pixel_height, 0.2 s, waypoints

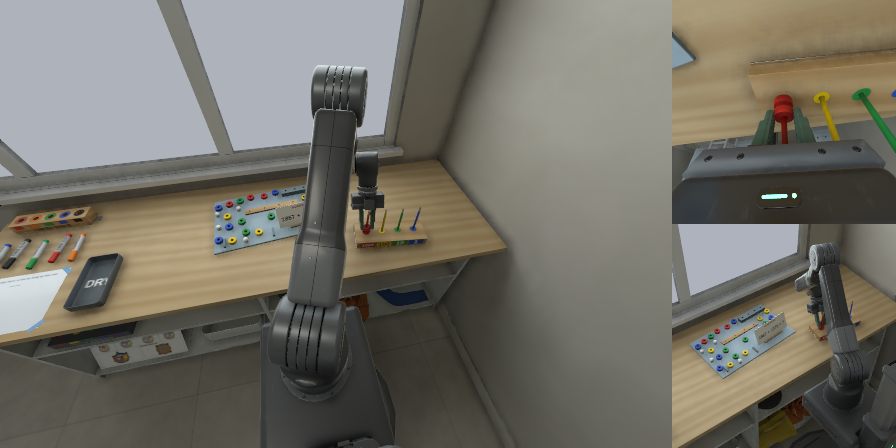R 112 697 597, 4 91 -42, 100 0 9, 27. Base. Head -11 49. Camera 764, 0 76 66, 100 0 0

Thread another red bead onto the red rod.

R366225064501500500515 B500500500
